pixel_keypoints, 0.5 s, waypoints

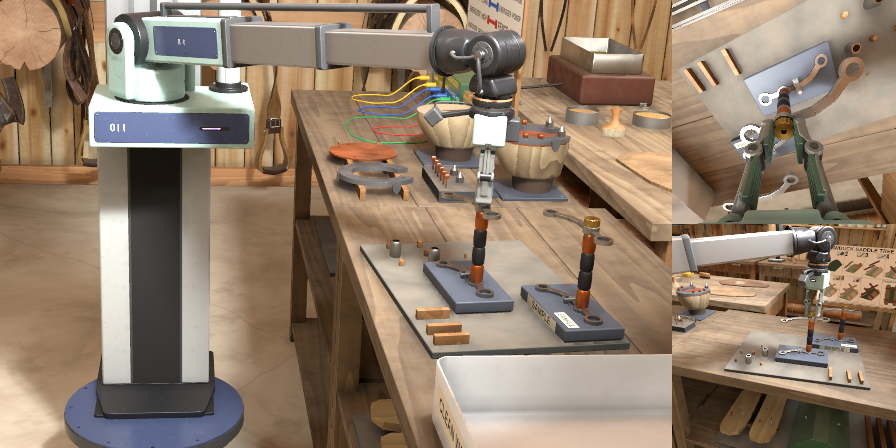R 242 -51 1826, -4 95 31, 16 -30 94, 22. Camera 713, 4 -95 -32

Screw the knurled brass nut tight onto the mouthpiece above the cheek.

R652344500639456499654446500
